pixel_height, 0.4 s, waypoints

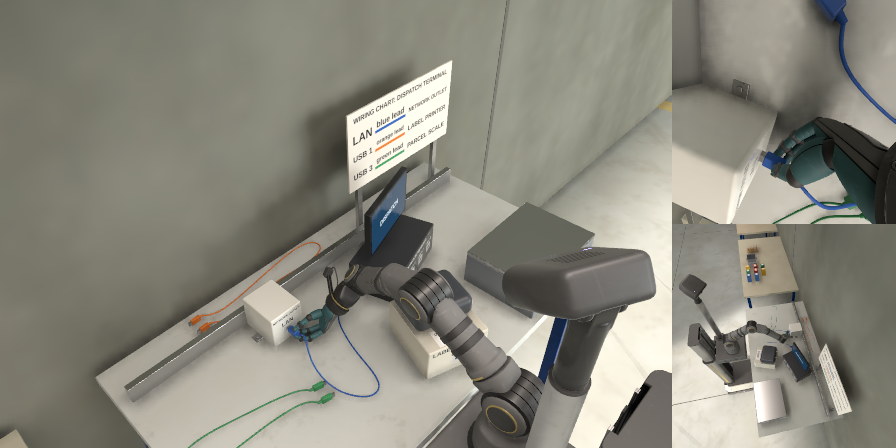R -153 1175 989, -95 13 -29, 15 99 -2, 6, tips 10 31 104, 18 50 105, 2 50 105. Base. Camera 1219, -3 64 77, 100 4 0

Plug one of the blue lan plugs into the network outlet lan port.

R292326047494506493494t510538476i499475486m502485492 B500500500
